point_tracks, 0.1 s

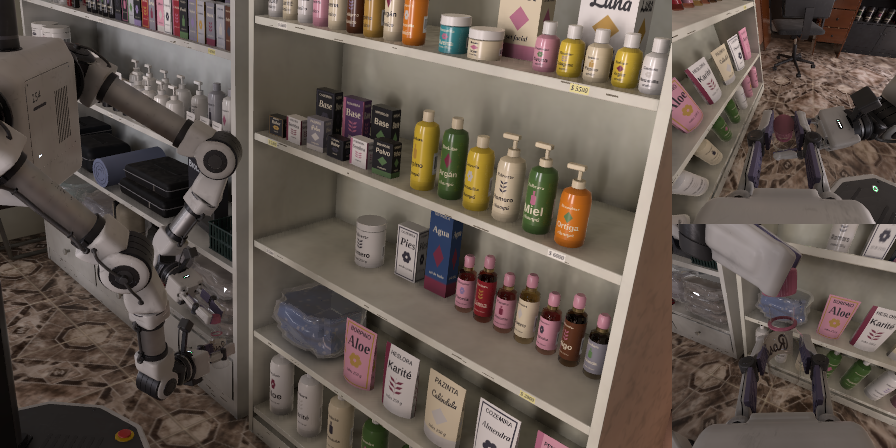R -271 292 1766, 48 -17 86, 87 4 -48, 40. L -286 208 1742, 69 58 -43, -65 25 -72, 26. Camera 1508, 4 -92 -38
0: (186.5, 363.8, 1.663)
1: (209.7, 345.7, 1.781)
2: (230.1, 348.6, 1.752)
10: (180.6, 281.1, 1.794)
11: (204.0, 316.0, 1.726)
12: (219.4, 309.4, 1.759)

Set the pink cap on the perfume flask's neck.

0: (186.6, 363.9, 1.663)
1: (211.7, 346.0, 1.778)
2: (228.2, 348.4, 1.755)
10: (180.8, 283.4, 1.796)
11: (206.0, 317.7, 1.731)
12: (217.9, 312.5, 1.757)
